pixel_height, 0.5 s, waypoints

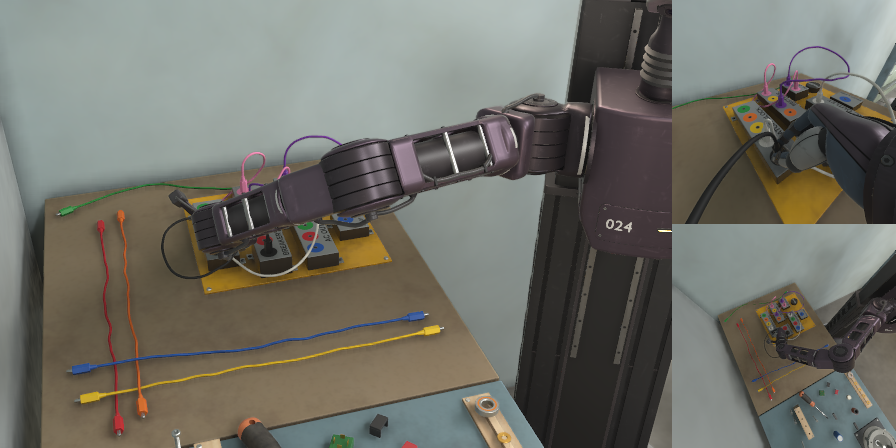R -207 781 1150, -48 77 41, 63 -2 77, 0, tips 11 29 104, 16 47 106, 6 38 52, -8 36 47, -18 35 42. Base. Camera 829, -1 55 84, 100 1 0

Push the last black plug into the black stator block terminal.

R216243040499499500499t507535481i505466478m500500500r500500500l500500501 B500500500
